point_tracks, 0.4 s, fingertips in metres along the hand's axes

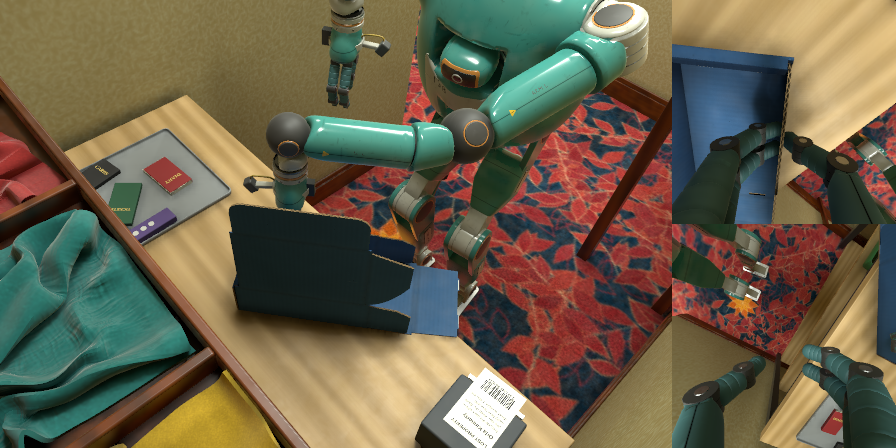R 17 -265 1125, -2 63 77, -29 74 -61, 40, tips 0 -29 146, 12 28 146, -12 28 147. L -81 8 1077, -2 64 77, 9 -76 64, 0, tips 0 5 144, 12 -8 146, -12 -9 145. Base. Camera 1669, 2 -63 -77
0: (345.6, 37.1, 1.032)
1: (347.6, 81.7, 1.143)
2: (339.3, 99.4, 1.107)
3 thumb: (0.000, -0.029, 0.146)
4 index: (0.012, 0.028, 0.146)
5 middle: (-0.012, 0.028, 0.147)
10: (290.3, 183.6, 0.985)
11: (293.5, 223.0, 1.084)
12: (292.0, 231.1, 1.071)
13 thumb: (0.000, 0.005, 0.144)
14 index: (0.012, -0.008, 0.146)
15 middle: (-0.012, -0.009, 0.145)
base: (0.000, 0.000, 0.000)

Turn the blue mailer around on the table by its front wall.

0: (338.0, 46.5, 1.026)
1: (340.2, 91.9, 1.134)
2: (332.8, 106.9, 1.104)
3 thumb: (0.000, -0.024, 0.146)
4 index: (0.012, 0.023, 0.146)
5 middle: (-0.012, 0.023, 0.147)
10: (290.3, 182.7, 0.983)
11: (293.4, 222.3, 1.082)
12: (291.9, 230.4, 1.069)
13 thumb: (0.000, 0.006, 0.144)
14 index: (0.012, -0.009, 0.146)
15 middle: (-0.012, -0.010, 0.145)
